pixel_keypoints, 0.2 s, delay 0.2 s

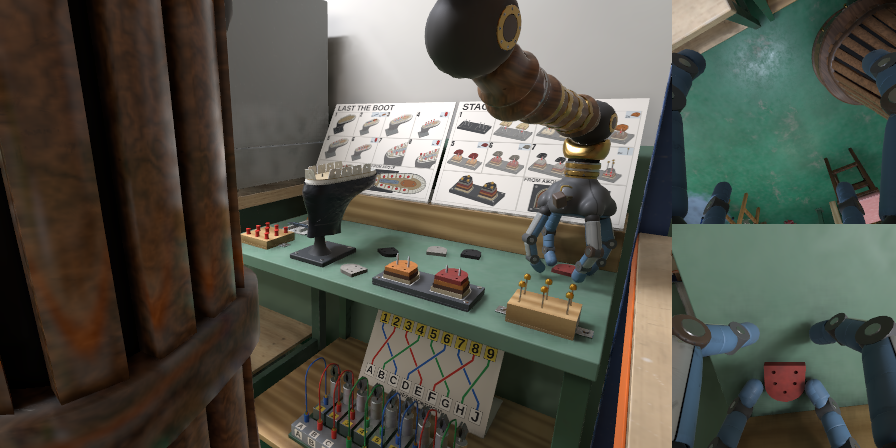R 466 84 804, -5 98 22, 1 -22 98, 77, tips 0 -48 179, 48 0 179, 0 48 179, -48 0 179. L -452 -175 795, 0 96 27, 95 8 -29, 195, tips 0 110 179, 110 0 179, 0 -110 179, -110 0 179. Base. Camera 321, 0 -96 -27

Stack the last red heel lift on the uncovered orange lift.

R737475503735568527718553481t500521499i480500500m500480499r520501499 L267275500320371500237368500t500500500i500500500m500500500 B500500500
